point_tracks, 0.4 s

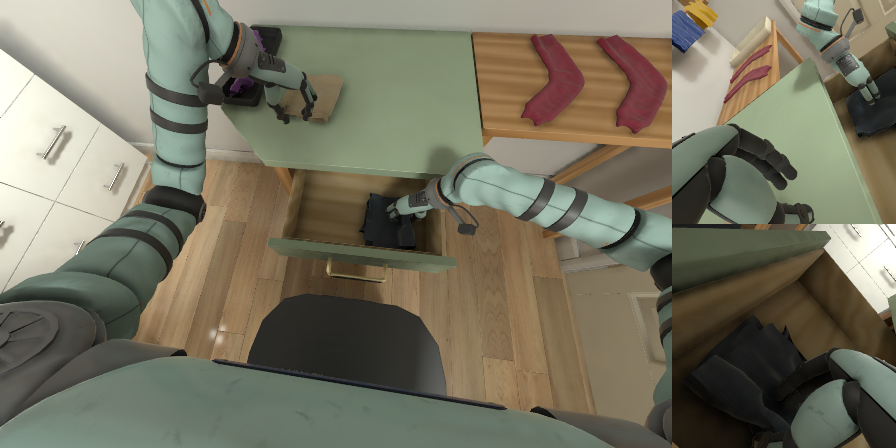R 174 -13 568, 14 34 93, -98 -7 18, 30, tips 13 18 105, 18 61 105, 4 61 105. L -77 -203 421, 4 33 94, -96 27 -6, 24, tips 13 -21 105, 18 -57 105, 4 -58 105. Base. Camera 1202, -4 -33 -94
0: (412.2, 196.4, 0.456)
1: (414.1, 218.4, 0.563)
2: (393.5, 217.1, 0.572)
3: (0.013, 0.018, 0.105)
4: (0.018, 0.061, 0.105)
5: (0.004, 0.061, 0.105)
10: (276.0, 46.3, 0.308)
11: (283.0, 117.9, 0.420)
12: (305.6, 112.1, 0.423)
13: (0.013, -0.021, 0.105)
14: (0.018, -0.057, 0.105)
15: (0.004, -0.058, 0.105)
base: (0.000, 0.000, 0.000)

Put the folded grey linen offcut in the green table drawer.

0: (413.3, 194.1, 0.445)
1: (414.9, 217.1, 0.553)
2: (393.7, 215.7, 0.561)
10: (275.9, 46.3, 0.308)
11: (283.0, 117.9, 0.420)
12: (305.6, 112.1, 0.423)
13: (0.013, -0.022, 0.104)
14: (0.018, -0.058, 0.105)
